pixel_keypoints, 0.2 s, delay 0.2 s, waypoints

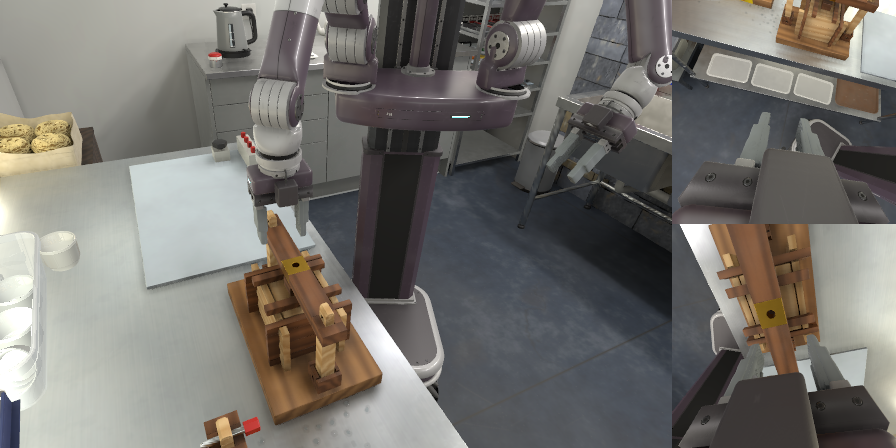R -93 11 731, -4 81 59, -92 19 -33, 58. L 427 -102 791, -61 77 17, -47 -53 71, 36. Base. Camera 673, 4 -81 -58

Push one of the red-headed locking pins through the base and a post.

R444417499468501500424515499 L773340497715409499740428499 B512512458
